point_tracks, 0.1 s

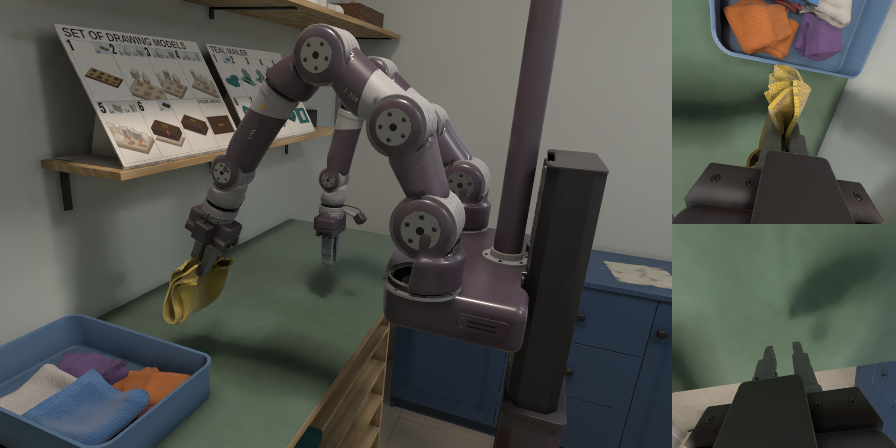R -17 93 1303, -5 95 30, 38 -25 89, 26. L -276 86 971, -39 83 40, -84 -50 23, 13. Base. Camera 1463, 5 -95 -29
0: (330.9, 215.1, 1.267)
1: (325.4, 259.8, 1.282)
2: (331.9, 254.6, 1.323)
10: (216.4, 215.8, 0.923)
11: (193.4, 260.9, 0.975)
12: (205.9, 269.3, 0.967)
base: (0.000, 0.000, 0.000)

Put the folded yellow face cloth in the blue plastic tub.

0: (331.3, 215.0, 1.266)
1: (325.7, 259.8, 1.281)
2: (332.3, 254.5, 1.322)
10: (216.9, 215.7, 0.922)
11: (194.7, 261.4, 0.973)
12: (205.2, 268.5, 0.967)
base: (0.001, 0.058, 0.000)
